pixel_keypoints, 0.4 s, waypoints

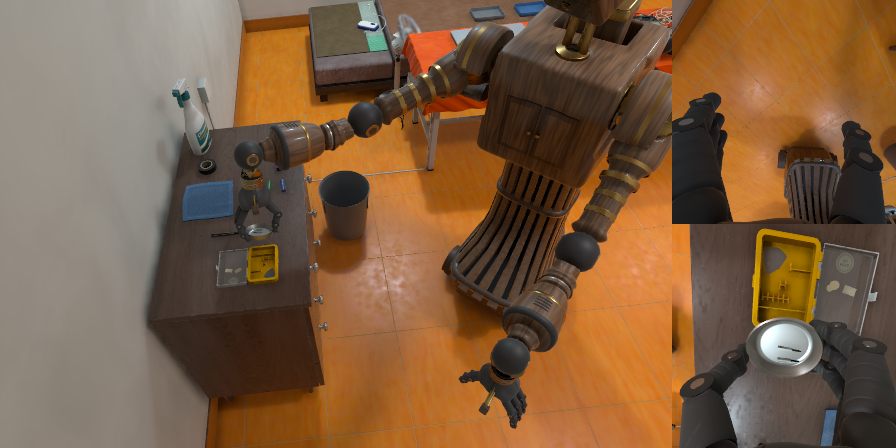R -220 18 1351, 3 84 54, -96 17 -21, 66, tips 0 -44 145, 23 34 147, 0 40 147, -23 34 147. L 384 430 1173, 6 65 76, -76 -46 45, 126, tips 0 76 145, 23 -74 147, 0 -74 147, -23 -74 147. Camera 1831, -6 -65 -76

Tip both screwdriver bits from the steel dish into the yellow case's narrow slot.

R421467498435529473409531476t500512499i500494499m500488499r500495499 L662727500
